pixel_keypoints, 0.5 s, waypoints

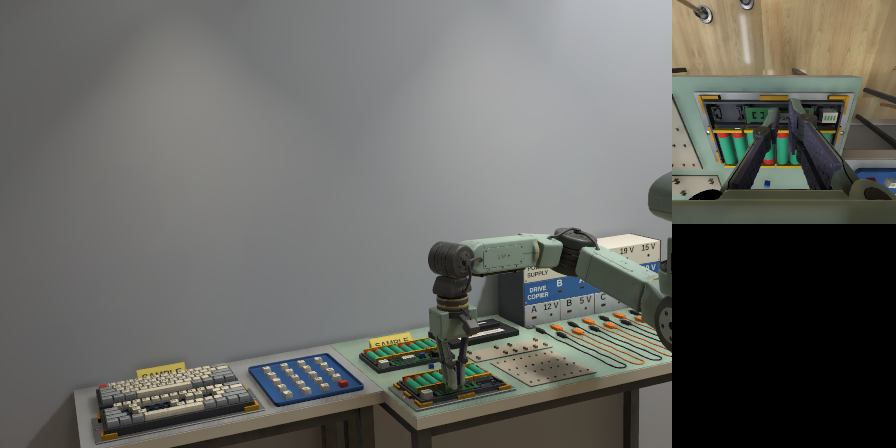R 243 312 1609, 6 98 18, -94 12 -33, 12. Camera 1453, -6 -98 -18

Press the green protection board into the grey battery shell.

R615653502
